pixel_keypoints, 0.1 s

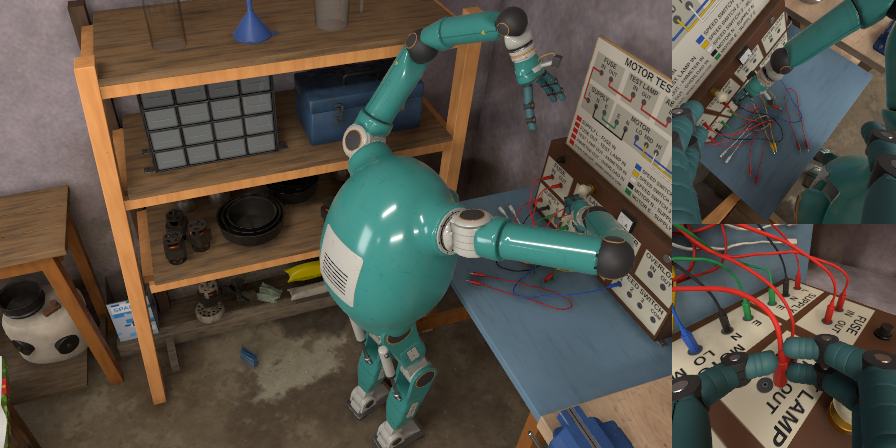R 725 -34 1785, 12 -9 99, -26 -96 -6, 4, tips 0 -13 130, 12 7 130, -12 8 132. L 519 -281 1441, 47 80 38, -61 60 -52, 126, tips 0 75 145, 12 -74 147, -12 -74 147. Base. Camera 1350, 0 -75 -66

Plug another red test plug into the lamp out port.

R748493511735489511734482510t500515491i500489494m500486492 L690265500 B500500500
